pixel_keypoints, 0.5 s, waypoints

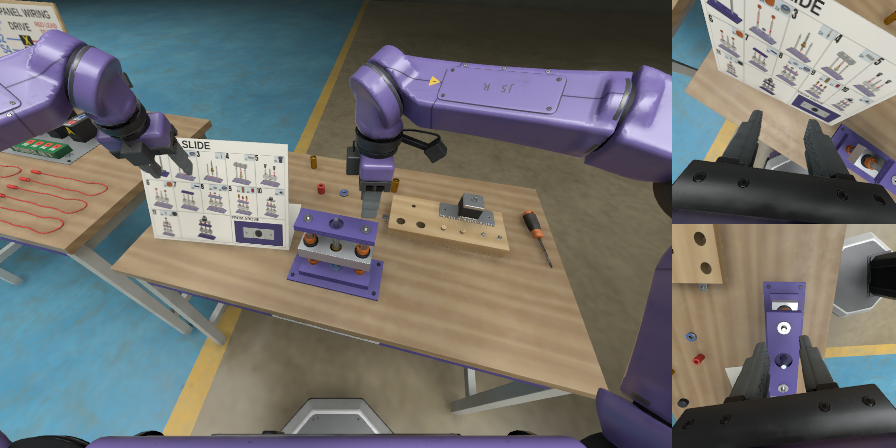R 63 -40 490, 0 64 77, -5 77 -64, 36. L -331 -113 516, -6 35 94, 98 -13 12, 51. Base. Head 0 50. Camera 637, 0 -64 -77

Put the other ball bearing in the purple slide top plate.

R539384493531450494532482494 B501500501
